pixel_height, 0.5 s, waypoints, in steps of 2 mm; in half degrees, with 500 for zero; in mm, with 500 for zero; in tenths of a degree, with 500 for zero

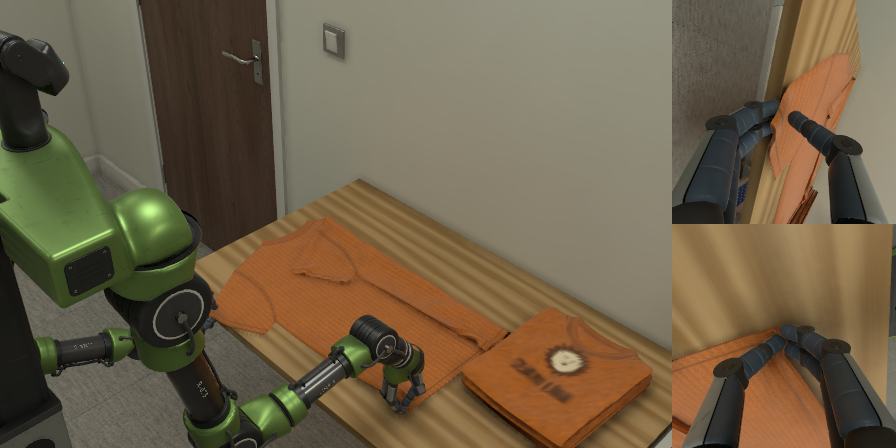R 140 1310 1193, 2 100 2, -89 3 -46, 0, tips 0 -7 146, 12 5 148, -12 7 148. L -303 1307 1483, 43 61 66, 33 -79 52, 8, tips 0 13 146, 12 -13 147, -12 -13 147. Base. Camera 2109, 0 58 82, 100 0 0

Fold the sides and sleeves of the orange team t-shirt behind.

R401402399500500500500t500529481i500478487m500474486 L209313398500500500492t500490500i500511500m500510500 B499500500
